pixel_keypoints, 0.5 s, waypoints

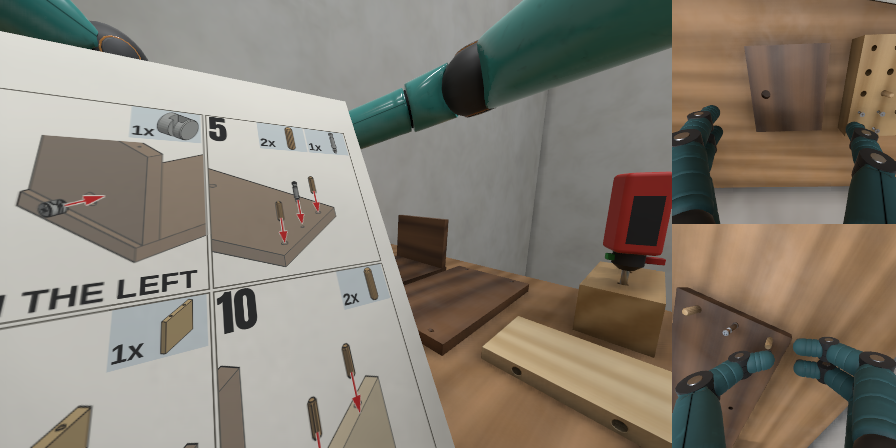R -58 82 487, 1 99 14, -89 -6 45, 17, tips 0 -18 130, 12 16 131, -12 16 131. L -245 60 276, 0 99 15, -86 7 -51, 126, tips 0 75 145, 12 -74 147, -12 -74 146. Base. Camera 200, 0 -99 -14

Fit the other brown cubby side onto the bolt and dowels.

R471472501481556497465552503t500500499i500500500m500500500 L278464459193647432363593483t500500500i500500500m500500500 B500500500
